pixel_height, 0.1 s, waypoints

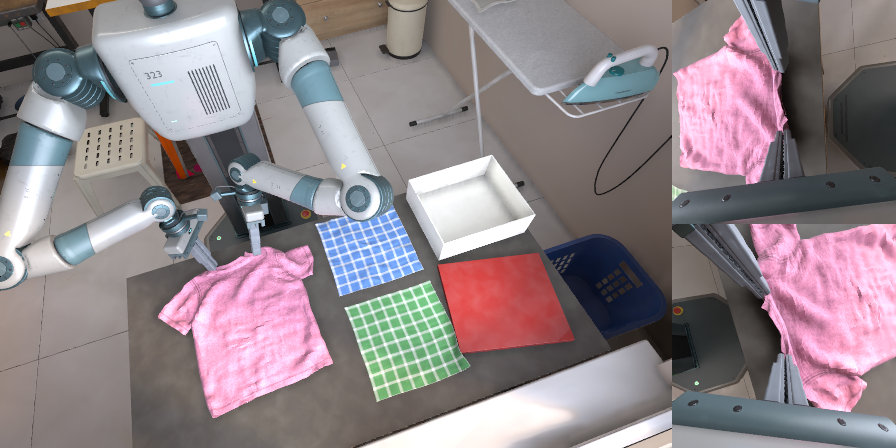R -428 1010 510, 21 96 -17, -12 -15 -98, 2. L -301 1009 554, -7 91 -42, -38 36 85, 2. Base. Camera 1048, -6 85 53, 100 7 0

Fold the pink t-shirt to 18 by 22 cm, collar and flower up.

R213262026500500500501 L257247026500500501499 B500500500
